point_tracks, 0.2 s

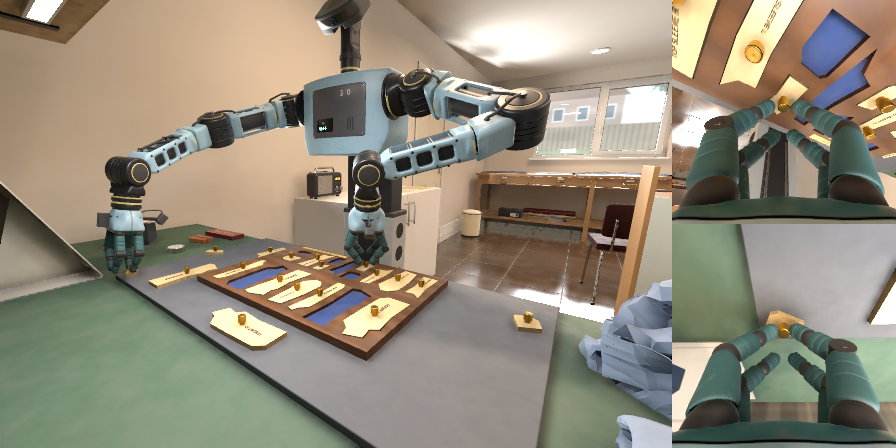R -503 97 717, -11 99 7, 78 13 -61, 10, tips 18 -13 131, 19 13 132, -19 12 131, -19 -12 131. L 72 76 746, 2 86 51, -100 0 4, 17, tips 19 17 131, 19 -17 131, -19 -12 129, -19 11 129. Base. Camera 281, 0 -98 -20
0: (124.9, 213.8, 0.709)
1: (119.6, 263.0, 0.727)
2: (124.0, 265.7, 0.708)
3: (0.018, -0.013, 0.131)
4: (0.019, 0.013, 0.132)
5: (-0.019, 0.012, 0.131)
6: (-0.019, -0.012, 0.131)
10: (366.0, 210.9, 0.685)
11: (356.9, 254.0, 0.747)
12: (372.1, 254.0, 0.745)
13: (0.019, 0.017, 0.131)
14: (0.019, -0.017, 0.131)
15: (-0.019, -0.012, 0.129)
16: (-0.019, 0.011, 0.129)
base: (0.000, 0.000, 0.000)

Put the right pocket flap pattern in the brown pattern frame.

0: (125.1, 212.7, 0.709)
1: (120.4, 262.3, 0.723)
2: (123.4, 264.1, 0.711)
3: (0.018, -0.009, 0.129)
4: (0.019, 0.004, 0.128)
5: (-0.019, 0.006, 0.128)
6: (-0.019, -0.007, 0.128)
10: (370.3, 202.7, 0.675)
11: (359.1, 247.6, 0.734)
12: (376.2, 247.2, 0.735)
13: (0.019, 0.019, 0.131)
14: (0.019, -0.019, 0.131)
15: (-0.019, -0.017, 0.130)
16: (-0.019, 0.017, 0.130)
